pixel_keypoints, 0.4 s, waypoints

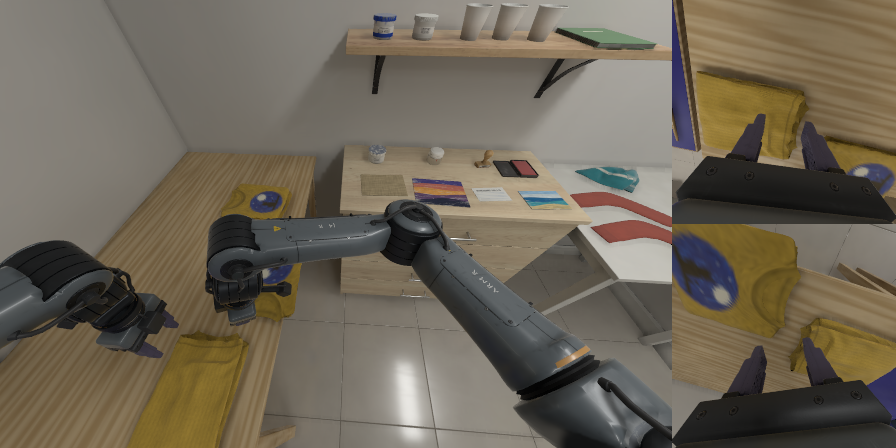R -231 203 541, -32 52 79, 34 84 -42, 52. L -390 256 502, 0 70 71, 6 -71 70, 51. Base. Head -30 50. Camera 671, 0 -64 -77

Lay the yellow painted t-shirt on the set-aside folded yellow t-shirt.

R380626520399636516391682479 L308629593345642570327687573
